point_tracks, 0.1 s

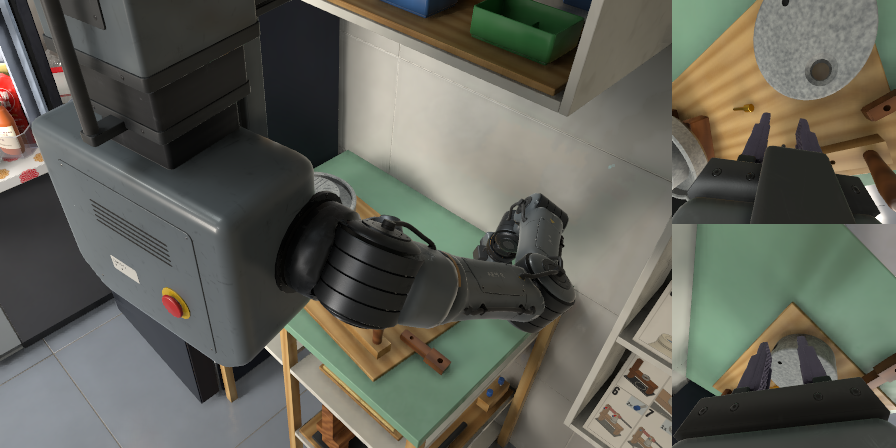R 339 118 1378, -12 49 86, -1 87 -50, 38. L 124 127 1389, 10 49 86, -1 87 -49, 38. Base. Camera 1125, 1 -74 -67
0: (498.8, 250.2, 1.275)
1: (479.1, 262.4, 1.392)
2: (481.8, 284.8, 1.364)
10: (386.4, 254.3, 1.286)
11: (388.2, 288.5, 1.375)
12: (387.2, 265.8, 1.404)
base: (0.000, 0.000, 0.000)

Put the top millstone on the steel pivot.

0: (497.5, 255.4, 1.285)
1: (478.3, 267.0, 1.403)
2: (481.1, 289.4, 1.374)
10: (386.5, 254.4, 1.285)
11: (388.2, 288.7, 1.374)
12: (387.2, 266.0, 1.403)
